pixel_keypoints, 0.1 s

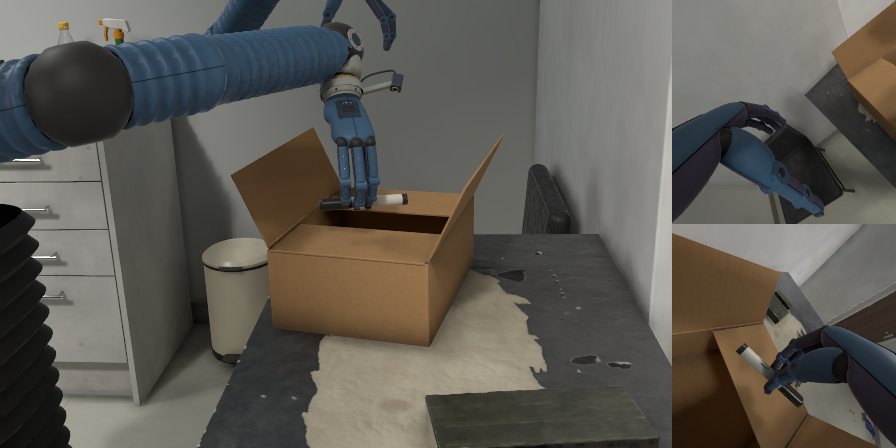R 38 -39 1238, 4 95 32, 15 31 -94, 13, tips 15 26 145, 23 54 142, 6 54 142, -11 53 138. L 32 -356 1611, 4 95 32, -99 0 12, 116, tips 15 27 139, 23 -111 142, 6 -111 142, -10 -112 137. Camera 556, -4 -95 -32

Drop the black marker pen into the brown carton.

R529337528531448522531453532t500520499i498489496m500495497r500496498 L512142500481233500549229500
